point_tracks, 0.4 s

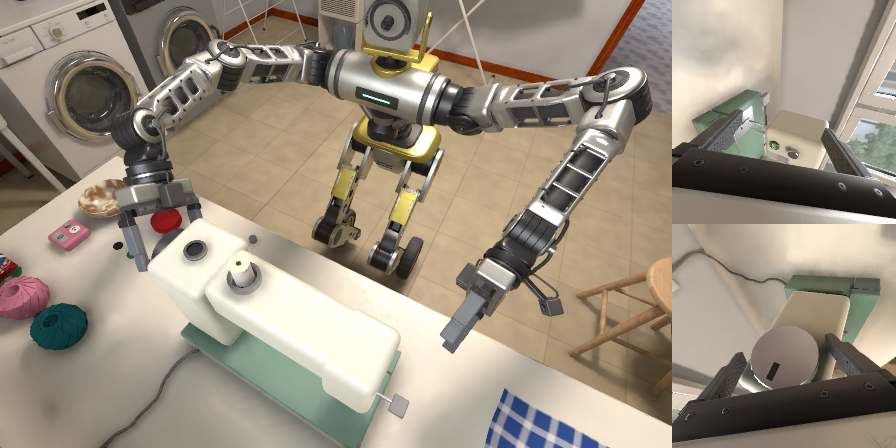R -277 49 589, 22 96 15, 41 -23 88, 110. L 173 173 515, -64 75 -16, -29 -43 -86, 110. Camera 711, 1 -62 -79
0: (153.4, 182.7, 0.571)
1: (139.5, 263.9, 0.532)
2: (202.7, 240.8, 0.646)
10: (495.9, 276.4, 0.534)
11: (450.2, 331.4, 0.459)
12: (450.4, 343.6, 0.571)

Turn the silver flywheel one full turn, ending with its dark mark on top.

0: (153.2, 182.5, 0.571)
1: (148.8, 260.2, 0.547)
2: (195.5, 243.1, 0.631)
10: (495.8, 276.4, 0.534)
11: (450.1, 331.4, 0.459)
12: (450.3, 343.6, 0.571)
